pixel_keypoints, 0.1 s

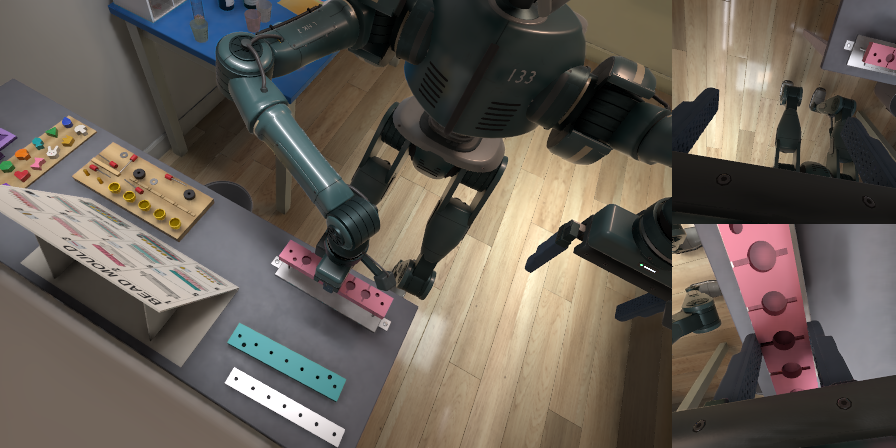R 0 99 728, -12 48 87, -48 74 -47, 42. L 306 78 481, -13 49 86, -86 -49 15, 110. Base. Camera 773, 13 -49 -86

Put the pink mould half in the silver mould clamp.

R508538508504561504491594509 L822528500
